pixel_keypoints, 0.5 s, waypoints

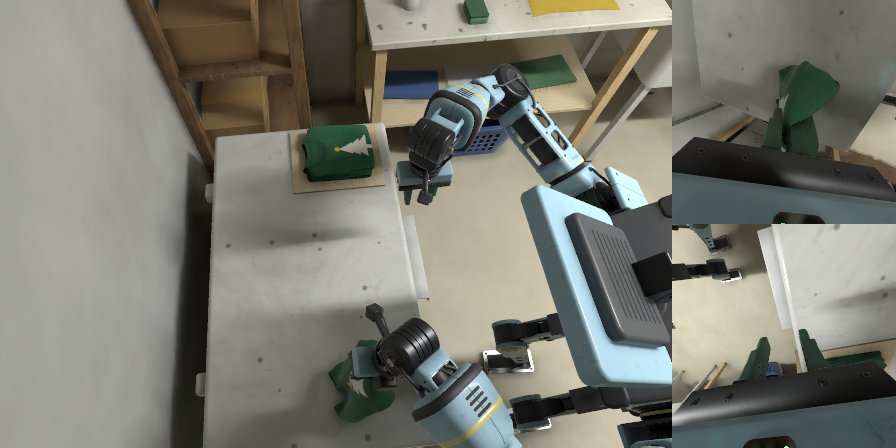R 191 -60 1062, 4 48 88, -99 11 -1, 41. L 53 294 898, -31 48 82, 95 7 31, 7. Base. Camera 1940, -3 -48 -88

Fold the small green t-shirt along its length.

R587414500 L575704545548725537535724532 B500500500
